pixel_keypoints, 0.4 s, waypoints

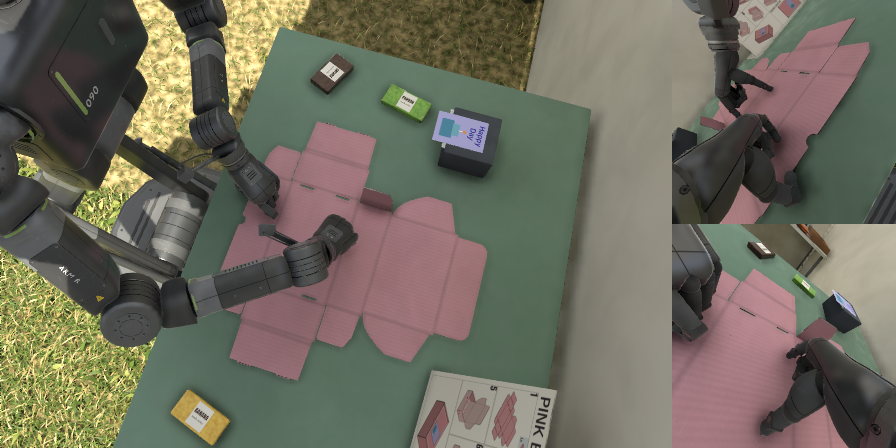R -14 40 1192, -2 32 95, 54 -80 28, 72, tips 14 -13 122, 14 102 124, 6 44 75, -10 40 66, -21 39 60. L -173 -42 1229, 0 35 94, -74 -63 24, 31, tips 17 -14 108, 16 -77 108, 6 -44 74, -10 -40 66, -21 -39 60. Base. Camera 1153, 3 -33 -94

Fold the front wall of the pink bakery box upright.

R492503509481551509500509506t501512504i503489503m500500500r500500500l500500500 L416435493419462492430477495t497495498i499499501m500500499r500499500l500500500 B500499500
